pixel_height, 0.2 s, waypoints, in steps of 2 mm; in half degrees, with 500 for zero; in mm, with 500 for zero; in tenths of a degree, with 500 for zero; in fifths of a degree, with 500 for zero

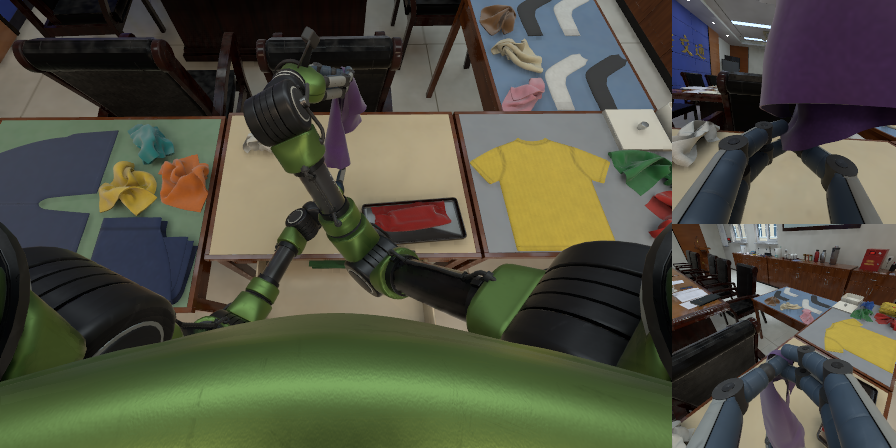R 13 405 481, 66 41 64, 72 -8 -69, 0, tips 0 -5 145, 12 5 147, -12 1 146. L -17 711 498, 4 -5 100, 100 0 -4, 0, tips 0 7 146, 12 -4 148, -12 -2 148. Base. Head 0 69. Camera 1638, 0 93 36, 100 0 0

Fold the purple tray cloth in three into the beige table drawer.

R342075616500499500500t500513493i500488495m500492496 L329156465500500501500t500485493i500513493m500512494
